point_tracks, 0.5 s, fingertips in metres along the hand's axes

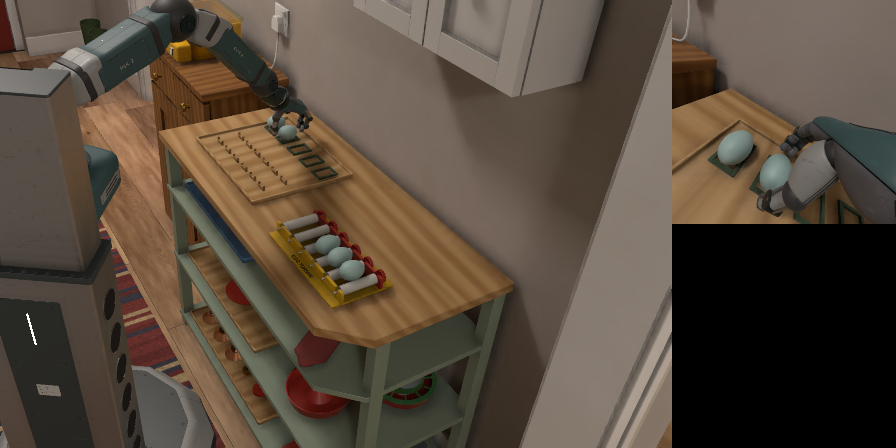R -138 -273 1959, -20 64 74, 85 -27 46, 66, tips 15 6 125, 21 87 126, 4 88 125. Base. Camera 976, 6 -81 -59
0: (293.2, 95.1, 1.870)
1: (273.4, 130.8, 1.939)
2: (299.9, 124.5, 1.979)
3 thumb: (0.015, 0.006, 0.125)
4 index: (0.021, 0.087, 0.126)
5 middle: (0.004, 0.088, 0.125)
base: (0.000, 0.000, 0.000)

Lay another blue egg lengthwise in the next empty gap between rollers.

0: (293.2, 96.8, 1.873)
1: (275.6, 131.8, 1.946)
2: (297.7, 126.5, 1.979)
3 thumb: (0.015, 0.014, 0.125)
4 index: (0.021, 0.080, 0.126)
5 middle: (0.004, 0.081, 0.125)
